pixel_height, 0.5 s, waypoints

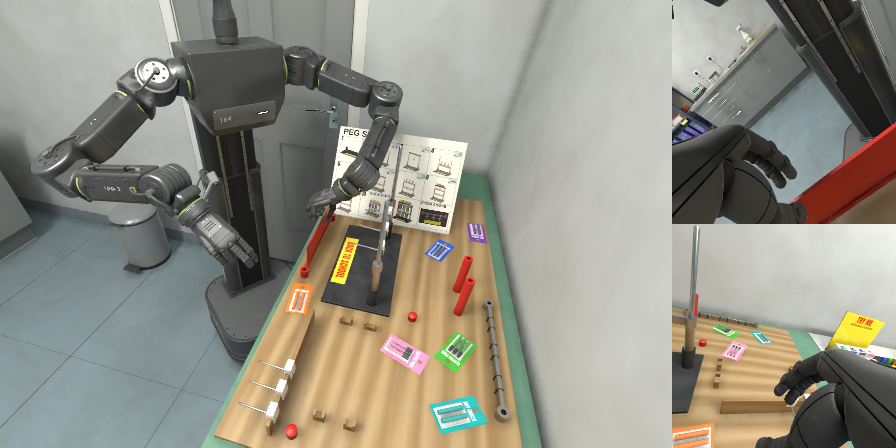R -173 486 523, 35 92 17, 68 -12 -73, 39, tips 13 13 104, 20 65 106, 5 66 105, -8 34 55, -18 33 50. L -21 592 810, -8 100 1, 98 8 -20, 21, tips 12 -23 105, 20 -57 106, 5 -57 105, -8 -34 55, -18 -33 50. Base. Camera 706, 2 60 80, 100 -4 0

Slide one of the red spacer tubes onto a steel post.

R210299191517537470501t500500500i500500500m500500500r500500500l500500500 L324180212500500500499t500500500i500500500m500500500r500500500l500500500 B500500500
